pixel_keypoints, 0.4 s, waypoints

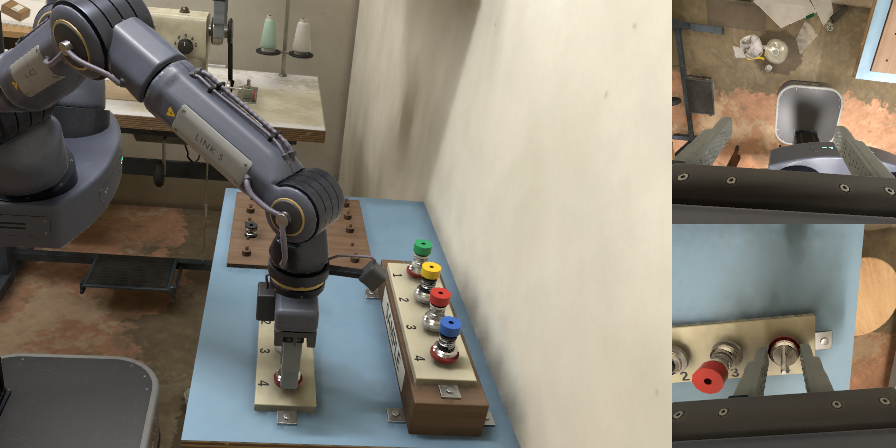R -58 176 874, -11 88 46, 6 46 -88, 34. L -234 -403 1440, -11 88 46, 9 47 -88, 110. Base. Camera 1451, 11 -88 -46

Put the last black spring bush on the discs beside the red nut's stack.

R461535491453643492454682492 L387125500383215500386193500
